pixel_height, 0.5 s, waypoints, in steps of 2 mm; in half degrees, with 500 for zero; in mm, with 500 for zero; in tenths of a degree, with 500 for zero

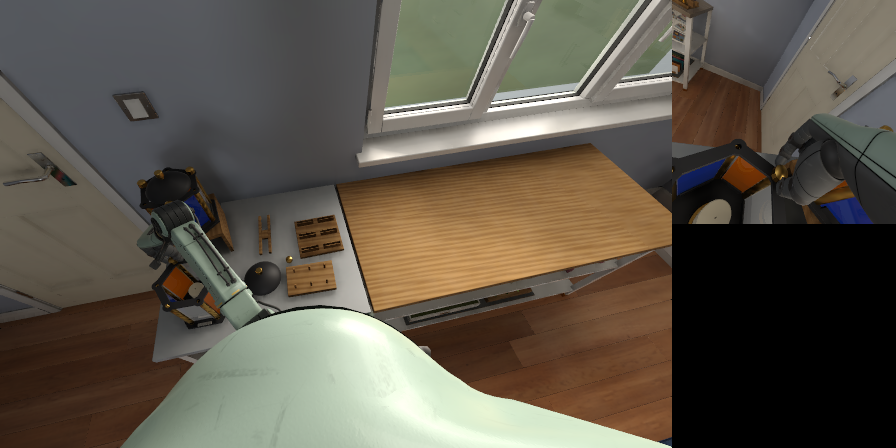R -496 737 387, 0 100 0, -96 0 30, 5, tips 10 39 149, 28 73 150, 8 53 85, -13 50 75. Base. Camera 1667, 0 82 57, 100 0 0

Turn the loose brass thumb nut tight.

R170257465500500500505t509495499i493506499m500500500r500500500 B500500500
